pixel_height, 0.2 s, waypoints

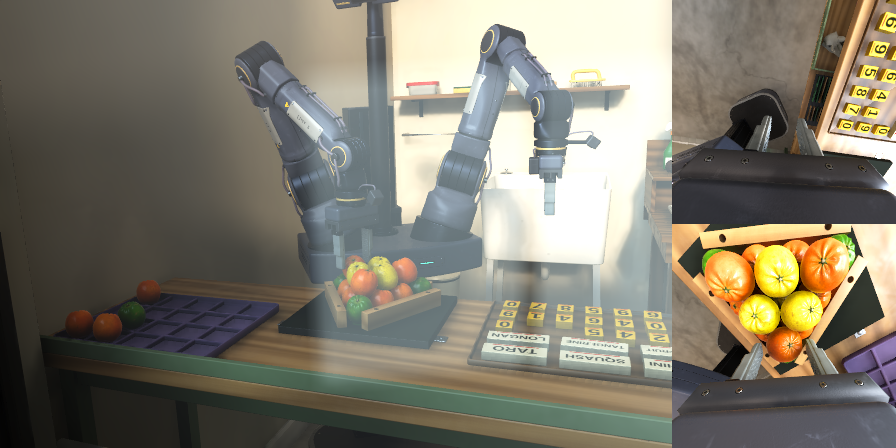R 22 337 1266, 0 100 0, -79 0 -61, 62. L 464 261 1348, 0 100 0, -30 0 -95, 36. Base. Camera 443, -1 20 98, 100 5 0

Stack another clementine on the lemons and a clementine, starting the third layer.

R343246134500503500500 L548207182 B500500500
